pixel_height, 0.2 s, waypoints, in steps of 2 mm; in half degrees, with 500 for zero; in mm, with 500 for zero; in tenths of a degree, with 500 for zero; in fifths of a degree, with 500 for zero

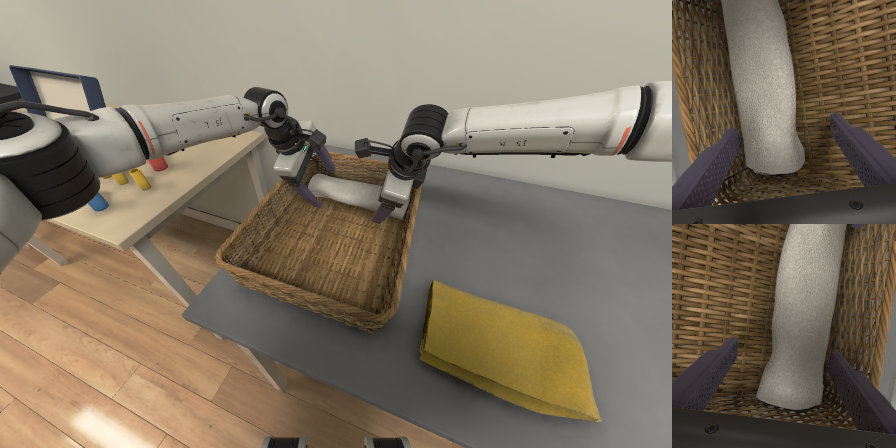R 119 390 467, -5 88 47, 32 -43 84, 103. L -34 391 526, 35 88 32, -32 43 -84, 102. Base. Head 0 46. Camera 1233, 0 72 70, 100 0 0

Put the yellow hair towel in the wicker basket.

R383192434497500501500 L320178434497500501500 B500500500
